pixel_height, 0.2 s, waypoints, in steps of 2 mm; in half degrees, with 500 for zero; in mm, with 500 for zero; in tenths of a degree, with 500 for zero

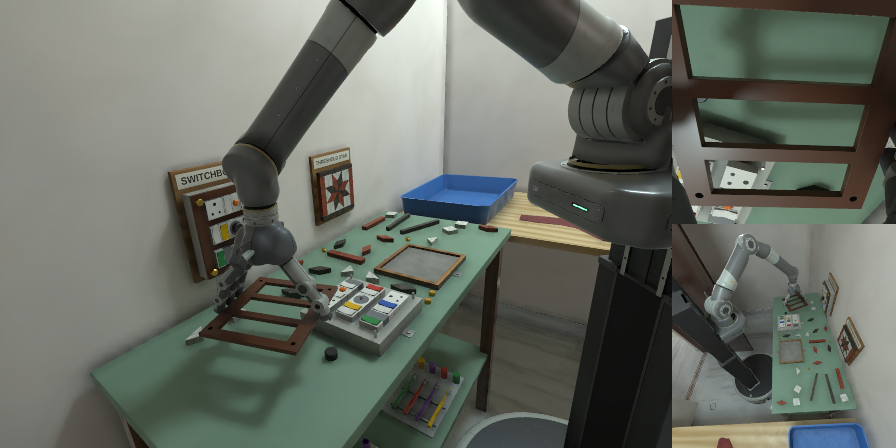R -150 361 581, -3 100 1, -95 -3 33, 152, tips 0 -107 167, 30 101 171, 0 101 171, -30 101 171. Base. Camera 1291, -2 33 94, 100 8 0

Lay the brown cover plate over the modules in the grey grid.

R289297466500475499500t500518509i500492504m500492504r500492504 B500500500
